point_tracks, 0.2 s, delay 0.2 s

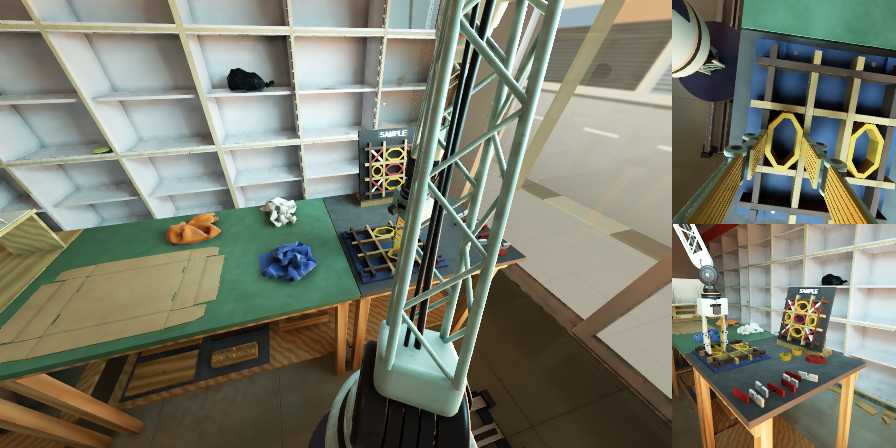R 245 97 843, 0 79 61, -25 -59 77, 58. Base. Camera 651, 0 -79 -61
0: (406.3, 223.7, 0.770)
1: (405.1, 256.2, 0.813)
2: (395.4, 242.1, 0.873)
base: (0.000, 0.000, 0.000)

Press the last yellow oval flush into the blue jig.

0: (406.2, 224.1, 0.771)
1: (406.0, 258.0, 0.809)
2: (394.4, 241.2, 0.880)
